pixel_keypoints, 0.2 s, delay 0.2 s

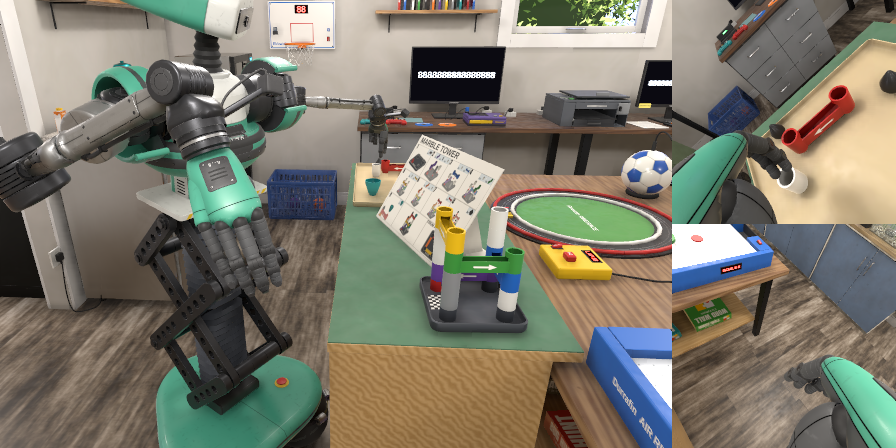R -101 34 607, 15 75 65, 38 56 -73, 96, tips 15 -12 123, 21 106 124, 4 106 125, -13 107 122, -28 104 102. L 182 -285 1866, -1 93 37, -17 37 -91, 56, tips 15 -11 124, 24 -82 126, 7 -83 125, -10 -40 66, -21 -39 60. Base. Camera 1338, 0 -92 -38

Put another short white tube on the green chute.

R395425500 L541355538541402535539395540t500501500i500500500r500499499l500500500
